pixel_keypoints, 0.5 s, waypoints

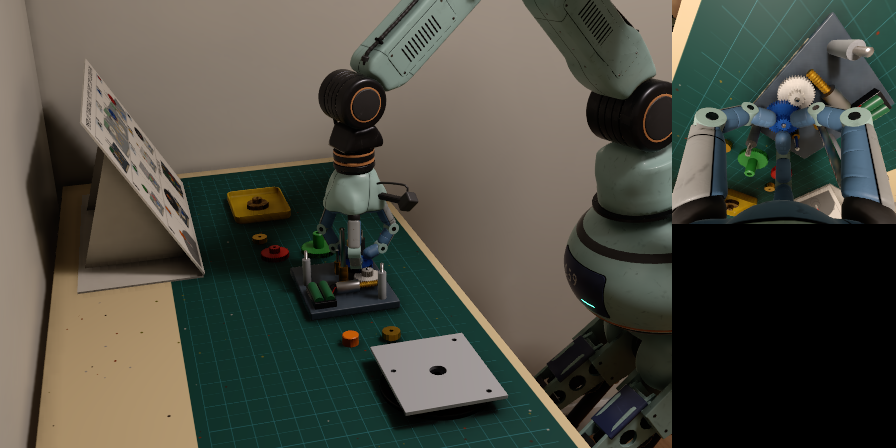R 32 56 1351, 4 92 40, -90 20 -38, 19, tips 0 -18 132, 15 8 131, -16 8 131. Base. Camera 621, -3 -92 -40

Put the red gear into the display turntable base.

R509357479524468482499478477t500499501i501501501m499501501
